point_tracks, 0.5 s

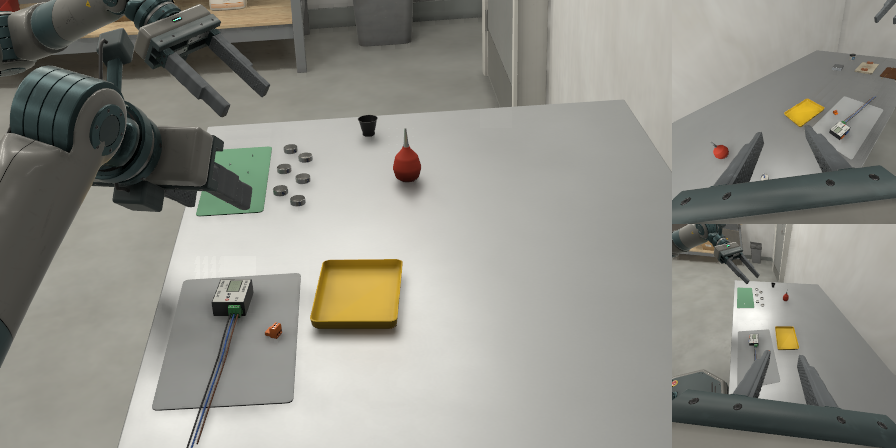R -123 -30 1056, 33 20 92, 94 5 -35, 50. L -140 -189 1557, 70 67 -23, -62 42 -66, 76. Camera 767, -7 -88 -47
0: (154.8, 162.8, 0.946)
1: (182.2, 191.9, 1.069)
2: (244.6, 194.9, 1.044)
10: (186.0, 43.7, 1.585)
11: (217.5, 106.3, 1.525)
12: (261.8, 84.3, 1.588)

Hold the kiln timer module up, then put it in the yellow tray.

0: (170.4, 201.9, 1.050)
1: (184.7, 226.0, 1.173)
2: (243.7, 227.7, 1.154)
10: (204.2, 91.3, 1.553)
11: (205.4, 165.3, 1.491)
12: (266.6, 147.1, 1.527)
